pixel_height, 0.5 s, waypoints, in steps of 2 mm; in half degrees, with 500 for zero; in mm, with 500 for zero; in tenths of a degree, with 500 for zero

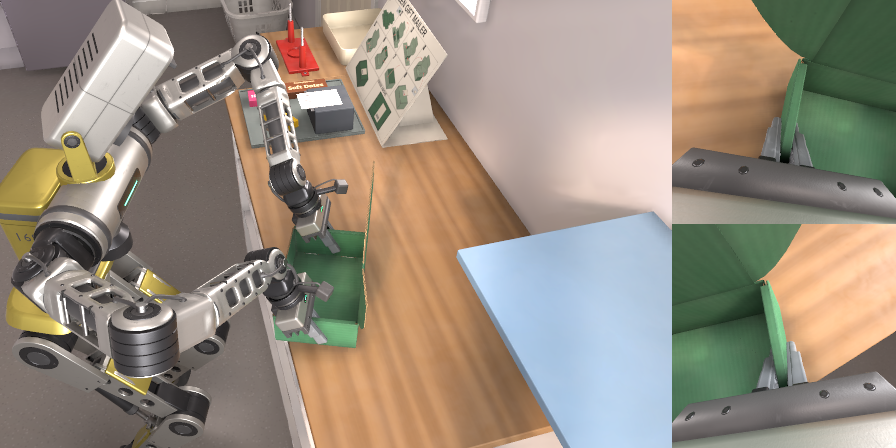R -13 985 699, 47 88 -5, -11 0 -99, 9. L 14 982 937, 48 88 -5, -11 0 -99, 10. Base. Camera 1817, 1 70 71, 100 -2 0

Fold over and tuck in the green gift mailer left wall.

R321333416500499500491 L333252403501500501510 B500500500
